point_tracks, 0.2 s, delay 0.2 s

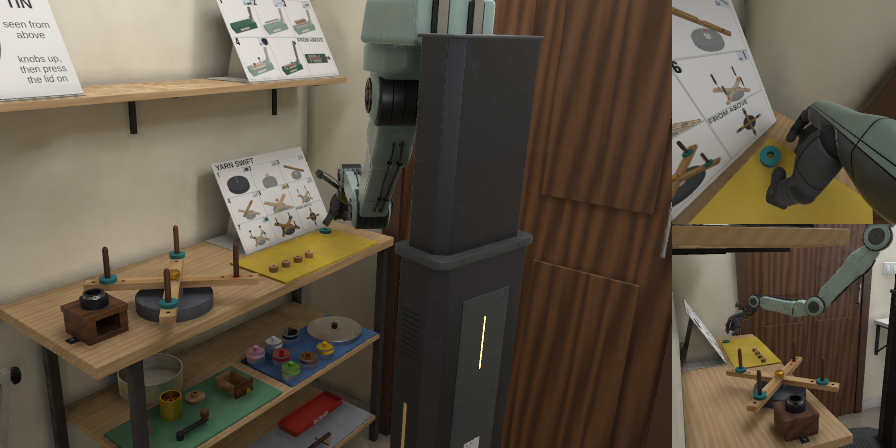R -16 -6 2096, -41 80 43, 40 -26 88, 31, tips 22 22 131, 22 91 132, 8 53 89, -14 48 80. Base. Camera 1504, 2 -95 -30
0: (345.2, 192.0, 2.045)
1: (327.1, 223.2, 2.073)
2: (333.2, 219.4, 2.118)
3: (0.022, 0.022, 0.131)
4: (0.022, 0.091, 0.132)
5: (0.008, 0.053, 0.089)
6: (-0.014, 0.048, 0.080)
base: (0.000, 0.000, 0.000)

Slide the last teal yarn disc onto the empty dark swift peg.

0: (345.4, 196.7, 2.051)
1: (327.7, 227.5, 2.085)
2: (334.8, 223.6, 2.128)
3: (0.022, 0.021, 0.130)
5: (0.008, 0.053, 0.090)
6: (-0.014, 0.048, 0.079)
